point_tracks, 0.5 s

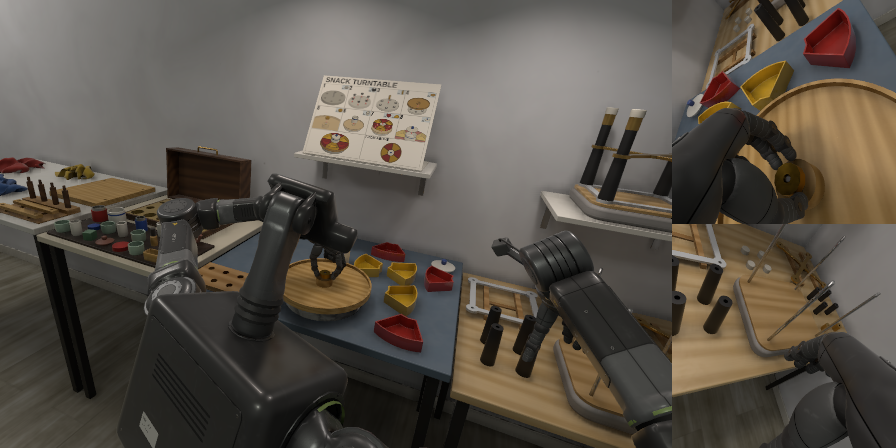R 382 219 621, -8 93 37, 91 -9 41, 96, tips 15 -12 123, 21 106 124, 4 106 125, -13 107 122, -28 104 102. L -29 143 1024, -8 92 37, -99 -10 3, 33, tips 17 -22 124, 25 -69 125, 5 -69 125, -10 -42 58, -22 -41 52. Base. Camera 594, 8 -93 -37
0: (572.4, 288.1, 0.577)
1: (527.9, 354.0, 0.597)
2: (570.9, 338.8, 0.645)
3: (0.015, -0.012, 0.123)
4: (0.021, 0.106, 0.124)
5: (0.004, 0.106, 0.125)
6: (-0.013, 0.107, 0.122)
7: (-0.028, 0.104, 0.102)
10: (328.2, 234.5, 0.979)
11: (316.3, 271.0, 1.025)
12: (334.1, 272.9, 1.023)
13: (0.017, -0.022, 0.124)
14: (0.025, -0.069, 0.125)
15: (0.005, -0.069, 0.125)
16: (-0.010, -0.042, 0.058)
17: (-0.022, -0.041, 0.052)
base: (0.000, 0.000, 0.000)

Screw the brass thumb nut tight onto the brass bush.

0: (572.7, 288.2, 0.577)
1: (528.1, 354.0, 0.597)
2: (571.1, 338.9, 0.645)
10: (328.6, 234.3, 0.980)
11: (320.8, 274.5, 1.007)
12: (329.8, 269.2, 1.040)
13: (0.016, -0.030, 0.123)
14: (0.024, -0.065, 0.124)
15: (0.006, -0.066, 0.124)
16: (-0.010, -0.041, 0.064)
17: (-0.021, -0.039, 0.058)
